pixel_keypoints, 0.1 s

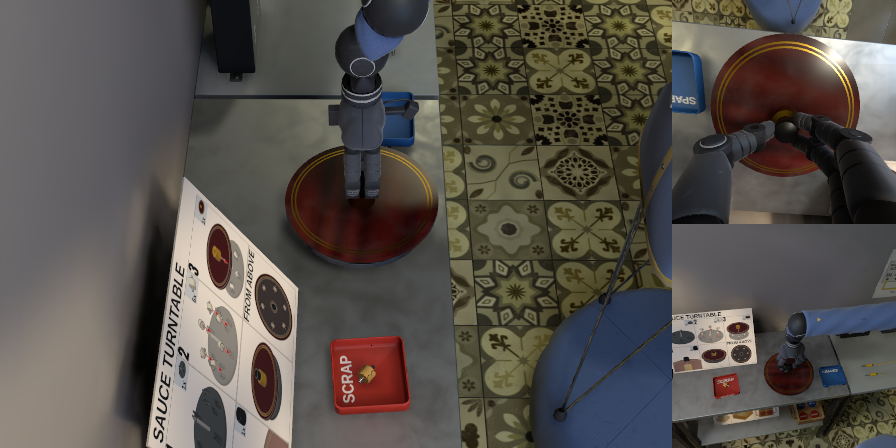R 40 -76 1785, 1 64 77, 2 77 -64, 19, tips 0 -22 176, 15 21 178, -15 19 177. Base. Camera 1422, -1 -64 -77

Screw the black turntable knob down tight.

R524348500527420497520436503t500530485i500476490m500478490 B500500500
